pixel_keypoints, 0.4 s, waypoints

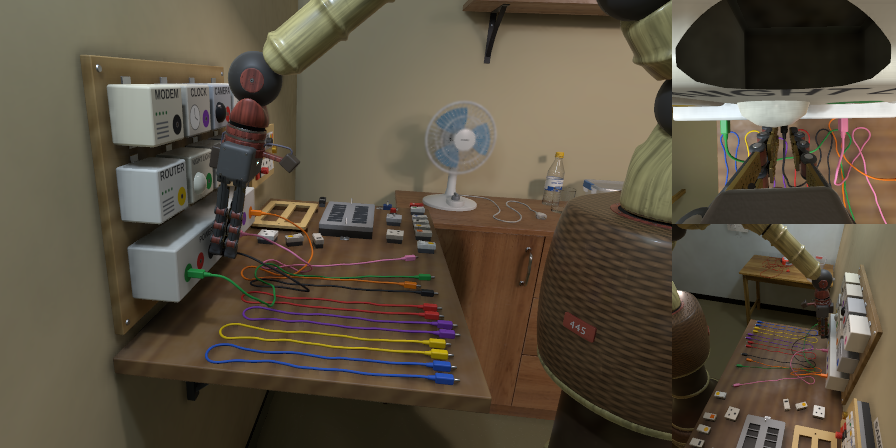R -189 31 774, -24 92 32, 8 -31 95, 18. Base. Camera 405, 4 -95 -31

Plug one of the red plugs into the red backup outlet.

R426386484414493476413484476 B500500500
